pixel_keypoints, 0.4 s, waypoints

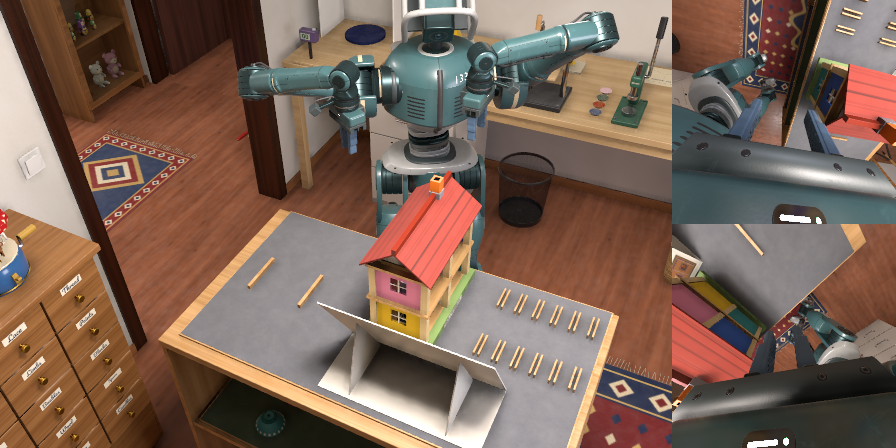R 35 -208 1826, 7 76 65, -50 -54 68, 24. L 373 -252 1821, 7 76 65, -50 59 -64, 60. Base. Camera 1419, -6 -76 -65

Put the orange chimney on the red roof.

done
